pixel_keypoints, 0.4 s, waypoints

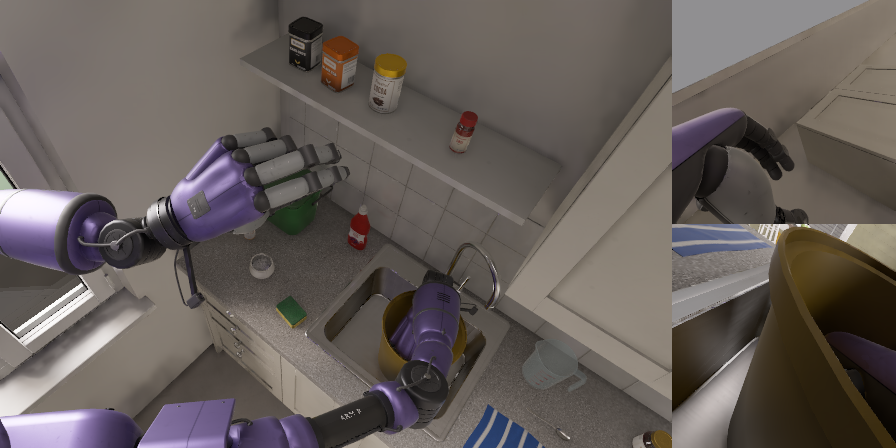R 288 493 1566, 6 61 79, -53 69 -50, 7, tips 25 60 217, 42 95 220, 11 91 217, -17 71 108, -37 70 97. L -25 -81 747, 82 -33 46, -40 25 88, 66, tips 26 -36 218, 41 -128 220, 11 -128 219, -17 -70 115, -38 -68 104. Camera 2292, 8 -62 -78

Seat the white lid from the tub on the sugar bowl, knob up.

R582685500580701498578707501t502512497i498490497m500499500r499501493l500502494 L421460500475441503495414497t500500500i501500499m500500500r500500500l500500500
